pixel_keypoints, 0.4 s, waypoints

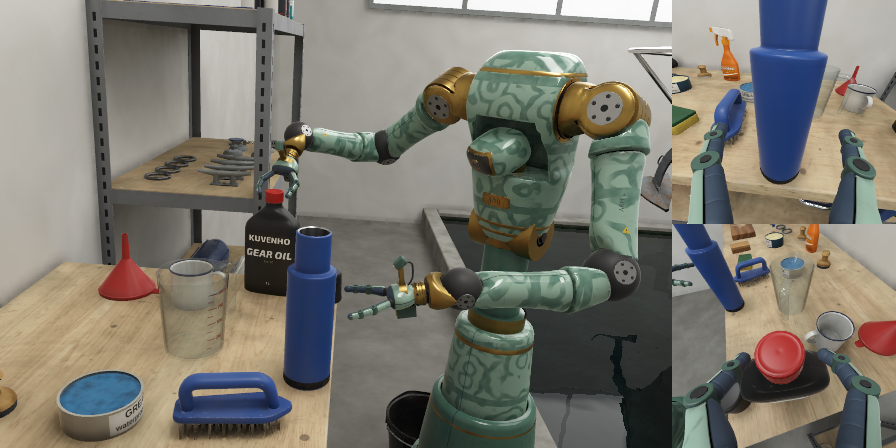R -131 -66 1185, -27 78 -57, -96 -14 25, 53, tips 0 -32 96, 0 32 97. L 25 122 885, -99 12 0, -3 -30 95, 83, tips 0 50 96, 0 -50 97. Camera 520, 6 -95 -30

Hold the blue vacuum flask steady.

R476398522478463520436452533t500486501i500517500 L560608499485600498485641503t500500500i500500500
